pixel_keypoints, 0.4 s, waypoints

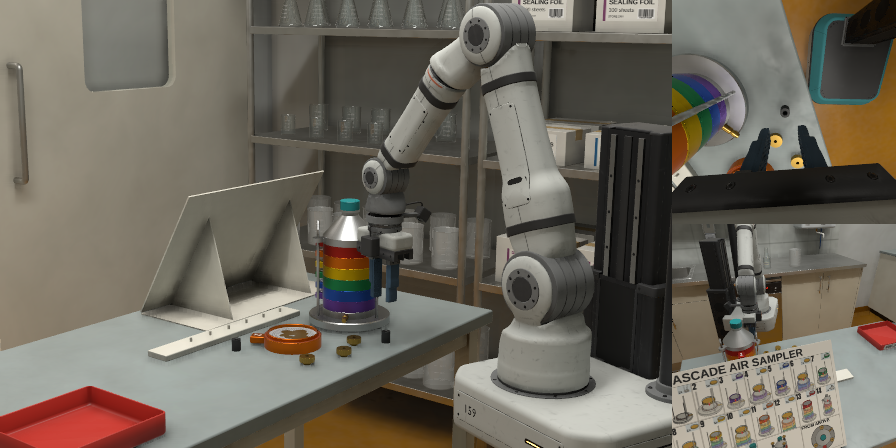R 90 130 1942, -1 98 20, 60 17 -78, 34. Base. Camera 621, 0 -98 -20

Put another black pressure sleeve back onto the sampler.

R550533504538620503559630505 B500500500
